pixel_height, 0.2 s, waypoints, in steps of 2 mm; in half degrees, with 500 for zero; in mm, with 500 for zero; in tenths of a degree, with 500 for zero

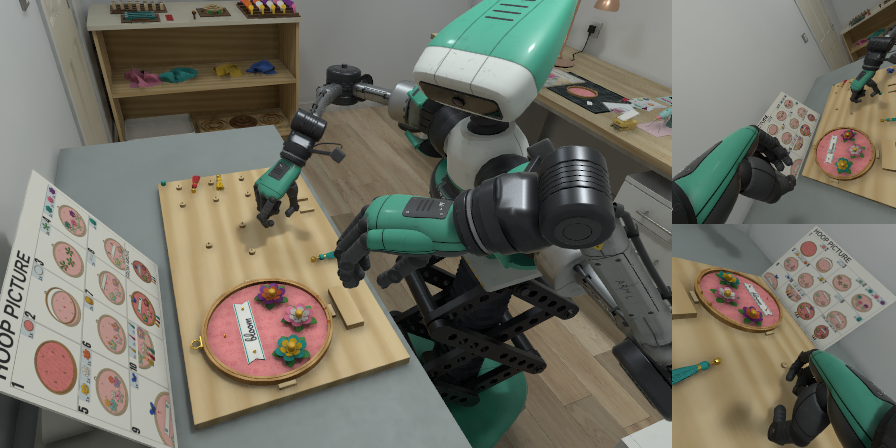R -90 623 799, 0 100 -3, -65 -2 -76, 22, tips 17 21 107, 16 73 108, 7 43 74, -10 40 66, -21 39 60. L 63 347 365, -23 97 12, 88 26 -40, 12, tips 15 -33 125, 21 -60 125, 4 -60 126, -12 -61 122, -28 -63 109. Base. Camera 1504, 4 61 79, 100 -6 0

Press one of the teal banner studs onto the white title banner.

R286203438503484500501t500500500i500500500m500500499r500500499l500500499 L374270578500500500501t500500500i500500500m500500499r500500500l500500500 B500501500
